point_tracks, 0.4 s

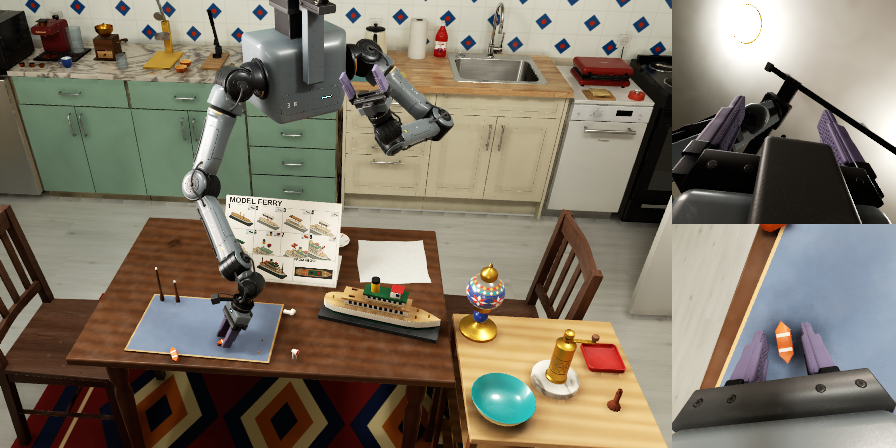R -352 361 1860, -46 84 30, -45 -51 73, 42. L 67 -420 1660, -43 -66 -61, 85 -7 -53, 94. Base. Camera 1379, 1 -83 -56
0: (239.0, 307.3, 1.824)
1: (226.5, 344.0, 1.837)
2: (220.3, 331.1, 1.883)
10: (375.4, 107.2, 1.733)
11: (376.6, 69.6, 1.630)
12: (341.5, 77.8, 1.690)
base: (0.000, 0.000, 0.000)

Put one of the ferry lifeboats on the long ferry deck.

0: (239.0, 307.7, 1.826)
1: (226.5, 344.5, 1.839)
2: (220.4, 331.6, 1.884)
